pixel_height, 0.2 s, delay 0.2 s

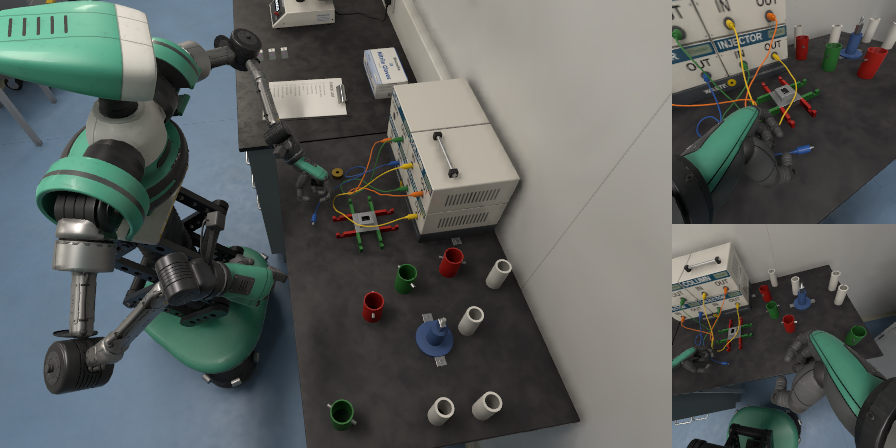R -155 748 429, -5 73 68, 92 30 -25, 14, tips 17 27 106, 17 67 108, 7 44 74, -10 40 66, -21 40 59. L -66 978 766, -3 85 -52, -100 -1 4, 13, tips 17 -27 106, 17 -67 108, 7 -43 74, -10 -40 66, -21 -40 59. Base. Camera 1016, 0 82 58, 100 1 0

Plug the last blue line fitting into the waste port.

R260264269500500500499t500500500m500500500r500500500l500500500 L314204035500500499501i500500500m500500499r500499499l499500500 B500500500
